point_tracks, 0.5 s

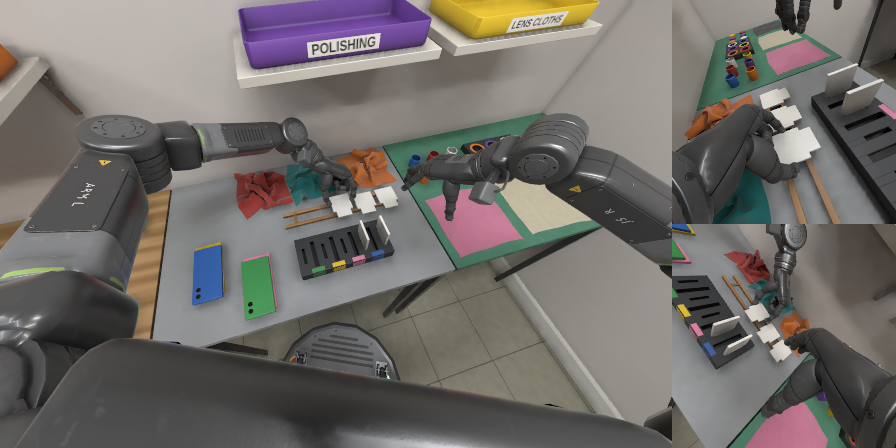R 205 -54 504, 1 53 85, -66 -63 40, 96, tips 15 -12 123, 21 106 124, 4 106 125, -13 107 122, -28 104 102. L 14 -70 656, 12 81 57, -96 23 -14, 34, tips 15 -12 124, 15 -79 125, 6 -44 65, -10 -41 58, -21 -40 53. Base. Head 8 54. Camera 555, -1 -53 -85
0: (448.3, 157.7, 0.402)
1: (448.5, 214.9, 0.481)
2: (405.7, 184.6, 0.528)
3: (0.015, -0.012, 0.123)
4: (0.021, 0.106, 0.124)
5: (0.004, 0.106, 0.125)
6: (-0.013, 0.107, 0.122)
7: (-0.028, 0.104, 0.102)
10: (334.8, 159.2, 0.587)
11: (330.7, 201.3, 0.652)
12: (348.5, 197.2, 0.659)
13: (0.015, -0.012, 0.124)
14: (0.015, -0.079, 0.125)
15: (0.006, -0.044, 0.065)
16: (-0.010, -0.041, 0.058)
17: (-0.021, -0.040, 0.053)
base: (0.000, 0.000, 0.000)
head: (0.139, 0.943)

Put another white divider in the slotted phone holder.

0: (448.3, 157.7, 0.402)
1: (448.5, 214.9, 0.481)
2: (405.8, 184.6, 0.528)
10: (332.5, 156.2, 0.542)
11: (333.1, 197.4, 0.623)
12: (347.0, 194.7, 0.622)
13: (0.016, -0.036, 0.120)
14: (0.017, -0.057, 0.121)
15: (0.006, -0.045, 0.062)
16: (-0.010, -0.041, 0.057)
17: (-0.021, -0.042, 0.051)
head: (0.139, 0.942)
